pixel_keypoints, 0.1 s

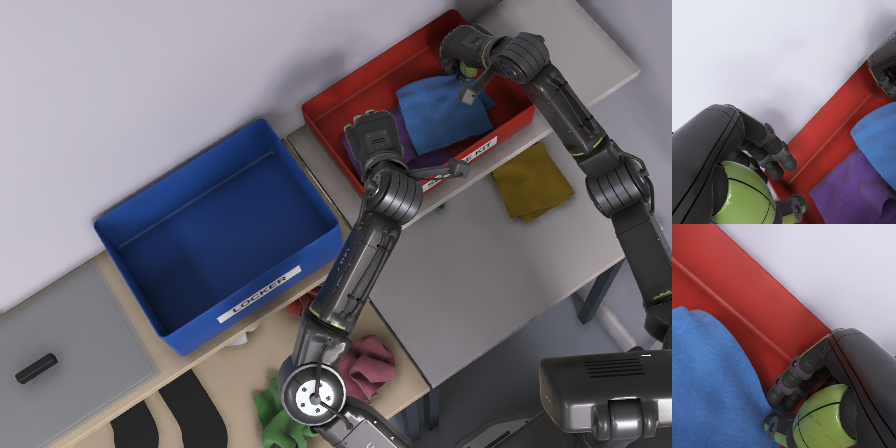R 217 -278 1720, -1 27 96, -67 -72 20, 8, tips 15 33 124, 21 55 126, 4 56 126, -12 54 121, -27 59 109. L 75 -128 1513, 3 7 100, 24 97 -8, 21, tips 15 -29 124, 21 -65 125, 4 -65 126, -13 -66 122, -28 -67 110. Base. Camera 1932, -10 -37 -92

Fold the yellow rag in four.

R627225501621275501613264500t500504500i500493499m500494499r500496501l500495500 L547360500549395500543362500t500500500i500500500m500500500r500500500l500500500 B500500500
